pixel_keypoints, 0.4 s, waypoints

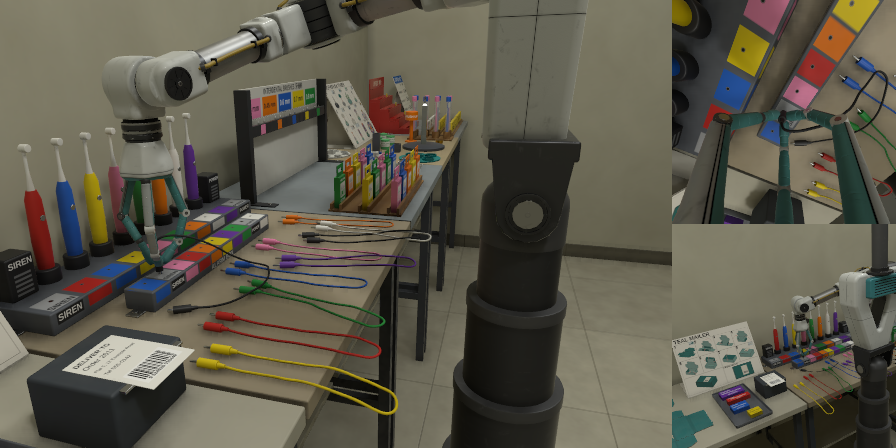R -301 60 884, 2 95 31, 95 8 -29, 7, tips 0 -13 198, 8 5 197, -7 4 197. Base. Camera 391, -1 -95 -31

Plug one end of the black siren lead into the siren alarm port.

R314449502315549503332552501t500500500i500500500m499500500 B500499500
